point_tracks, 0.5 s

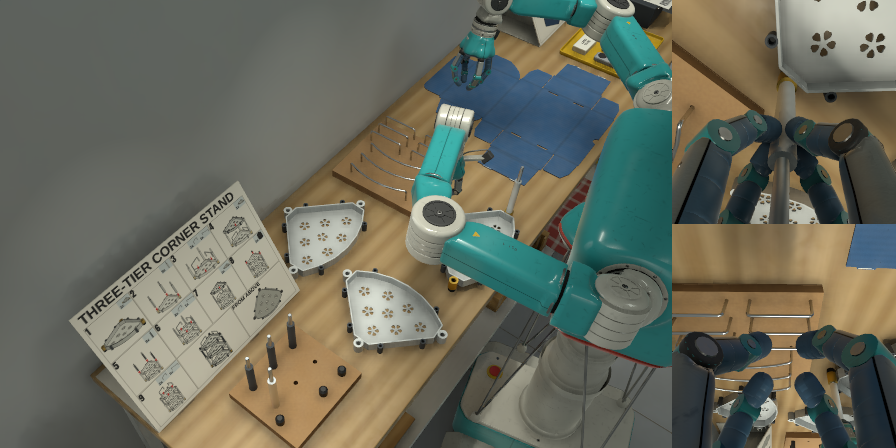R 324 -351 1667, -18 80 58, 18 61 -78, 25, tips 0 -19 123, 19 0 123, 0 19 123, -19 0 123. L 239 -73 1528, 0 61 80, 76 51 -40, 10, tips 0 11 123, 11 0 123, 0 -12 124, -12 0 122. Camera 1268, 0 -63 -77
0: (480.6, 34.7, 1.598)
1: (462.9, 77.1, 1.685)
2: (469.0, 85.2, 1.650)
3: (0.000, -0.019, 0.123)
4: (0.019, 0.000, 0.123)
5: (0.000, 0.019, 0.123)
6: (-0.019, 0.000, 0.123)
10: (447.2, 154.2, 1.433)
11: (445.8, 193.9, 1.523)
12: (435.1, 187.4, 1.534)
13: (0.000, 0.011, 0.123)
14: (0.011, 0.000, 0.123)
15: (0.000, -0.012, 0.124)
16: (-0.012, 0.000, 0.122)

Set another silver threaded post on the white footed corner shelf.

0: (480.4, 34.7, 1.598)
1: (462.8, 77.2, 1.685)
2: (468.8, 85.3, 1.650)
10: (445.5, 154.7, 1.434)
11: (440.3, 194.8, 1.523)
12: (439.6, 188.1, 1.535)
13: (0.001, -0.008, 0.111)
14: (-0.015, 0.000, 0.105)
15: (0.002, 0.016, 0.105)
16: (0.011, 0.000, 0.107)
